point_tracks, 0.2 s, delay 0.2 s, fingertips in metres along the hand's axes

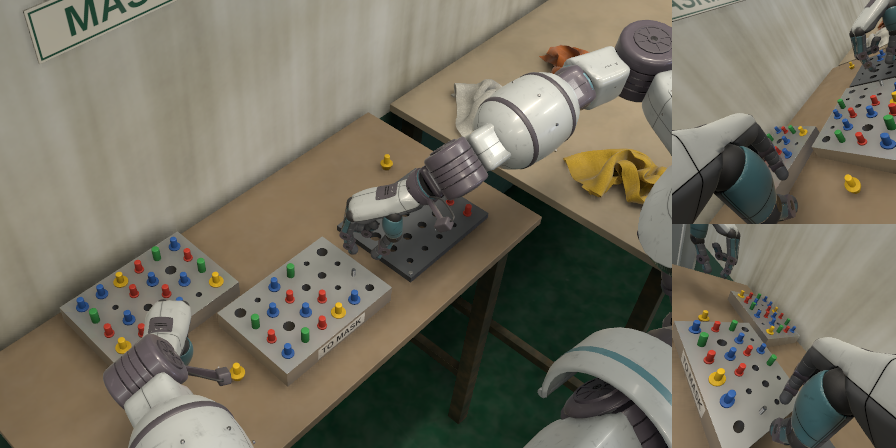R 54 45 1495, -13 67 73, -97 -23 4, 10, tips 22 36 153, 23 80 155, 8 54 93. L -251 208 1302, -5 51 86, 12 86 -50, 11, tips 21 -36 153, 23 -80 155, 9 -54 93. Base. Camera 2031, 1 -69 -72
0: (375.1, 202.5, 1.408)
1: (372.3, 249.2, 1.495)
2: (356.4, 245.5, 1.496)
3 thumb: (0.022, 0.036, 0.153)
4 index: (0.023, 0.080, 0.155)
5 middle: (0.008, 0.054, 0.093)
10: (169.8, 322.1, 1.199)
11: (179.7, 360.7, 1.295)
12: (179.1, 343.0, 1.310)
13 thumb: (0.021, -0.036, 0.153)
14 index: (0.023, -0.080, 0.155)
15 middle: (0.009, -0.054, 0.093)
base: (0.000, 0.000, 0.000)

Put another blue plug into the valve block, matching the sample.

0: (399.6, 168.1, 1.471)
1: (397.1, 215.0, 1.557)
2: (381.7, 211.6, 1.559)
3 thumb: (0.021, 0.036, 0.154)
5 middle: (0.008, 0.054, 0.092)
10: (169.3, 322.1, 1.199)
11: (179.2, 360.8, 1.295)
12: (178.7, 343.0, 1.310)
14 index: (0.023, -0.080, 0.154)
15 middle: (0.008, -0.054, 0.093)
